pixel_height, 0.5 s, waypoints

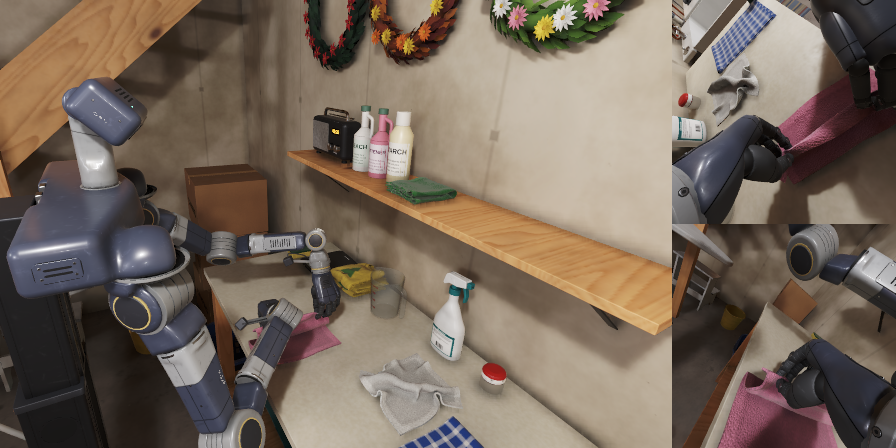R -185 718 951, -13 94 31, -36 -33 87, 0, tips 15 46 121, 21 59 125, 4 58 125, -12 53 121, -28 55 109. L -32 715 1040, -14 95 26, -47 -30 83, 0, tips 19 -46 122, 24 -61 126, 3 -54 124, -12 -51 122, -28 -53 109. Base. Camera 794, 1 37 93, 100 -3 0

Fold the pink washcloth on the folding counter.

R259315088475501490500t504523487i499481492m501490495r500501500l500501500 L310300089479500488500t500475486i496522491m501506496r500499500l500500500 B500499500
